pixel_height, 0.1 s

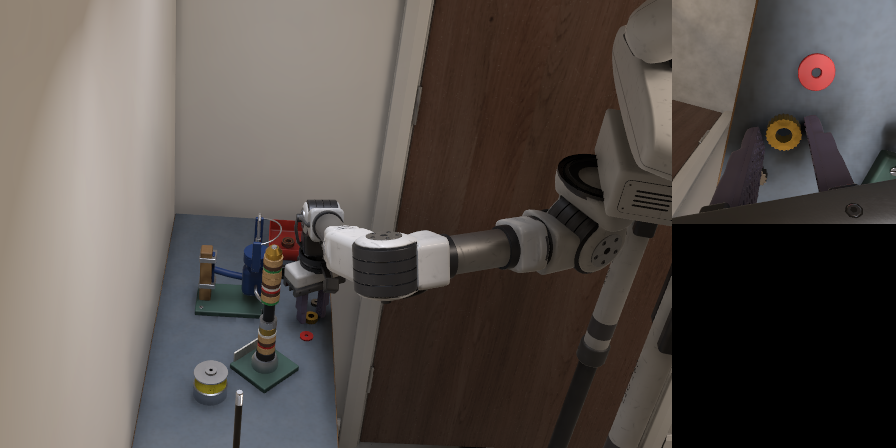R 74 1172 1401, 1 100 -1, -85 0 -53, 34. Camera 1189, 6 56 82, 99 -10 0

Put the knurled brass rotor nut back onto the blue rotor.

R310312017500500500469
